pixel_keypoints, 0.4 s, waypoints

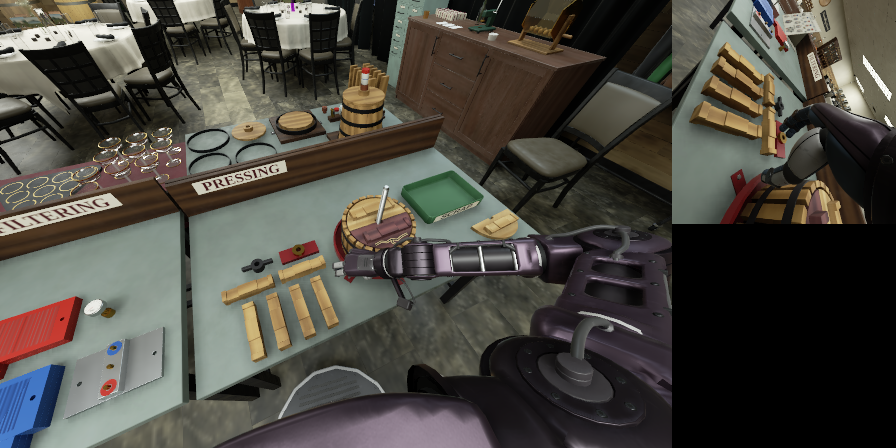R 41 127 578, -10 35 93, -99 -16 -4, 56, tips 13 5 104, 20 74 105, 6 73 106, -8 34 55, -18 33 50. Base. Head -14 52. Camera 1446, 0 -62 -78

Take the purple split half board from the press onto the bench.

R547509502545553472522532502t500500500i500500500m500500500r500500500l500500500 B500500500
